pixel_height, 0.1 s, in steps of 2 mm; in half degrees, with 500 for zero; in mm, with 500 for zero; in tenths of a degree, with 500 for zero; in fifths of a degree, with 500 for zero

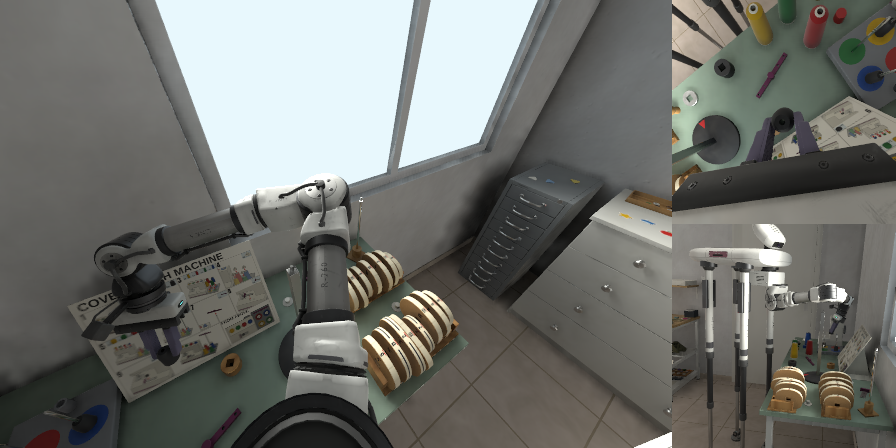R -356 506 190, 6 93 -36, -99 0 -15, 28. Base. Head -13 40. Camera 1486, 0 64 76, 100 0 0

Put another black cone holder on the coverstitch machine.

R134367494500500500494 B500500500
